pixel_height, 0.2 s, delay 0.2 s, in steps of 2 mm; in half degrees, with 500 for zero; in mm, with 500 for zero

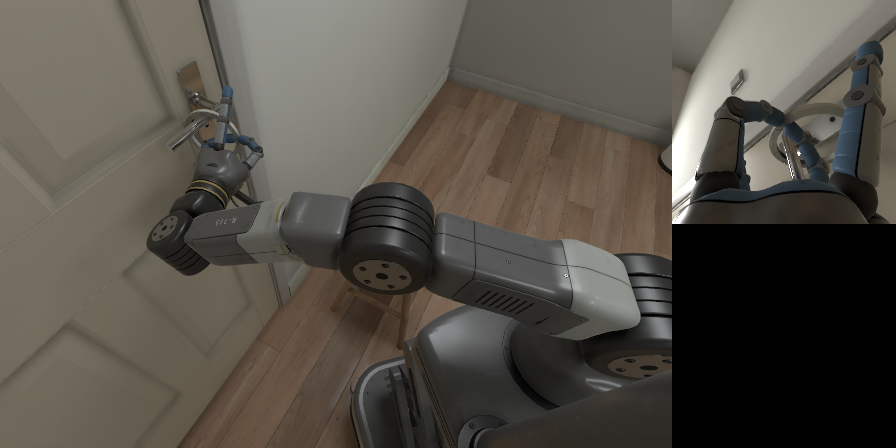R -159 393 479, 14 3 99, -99 -1 14, 3, tips 0 -8 110, 84 0 118, 0 8 111, -85 0 118. Camera 1382, 2 80 60, 100 -2 0

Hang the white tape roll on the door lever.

R237136495500500500499t500499500i500500501m500501500r500500500
